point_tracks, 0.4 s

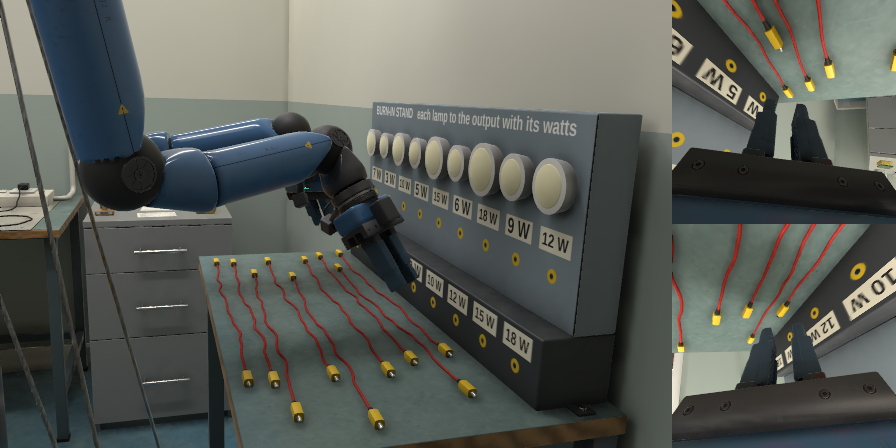R 96 80 915, 49 86 -13, 62 -24 75, 21. L -25 -15 1296, 26 69 67, -93 0 36, 21. Base. Camera 361, 3 -98 -20
0: (360.2, 207.3, 0.930)
1: (392.7, 281.5, 0.899)
2: (407.7, 273.0, 0.930)
10: (306.1, 173.3, 1.215)
11: (313.9, 216.1, 1.303)
12: (332.0, 216.0, 1.289)
base: (0.000, 0.000, 0.000)

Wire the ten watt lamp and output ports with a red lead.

0: (381.3, 221.4, 0.940)
1: (405.5, 297.3, 0.901)
2: (426.1, 289.2, 0.923)
10: (321.8, 183.1, 1.258)
11: (320.6, 223.8, 1.347)
12: (339.2, 222.0, 1.343)
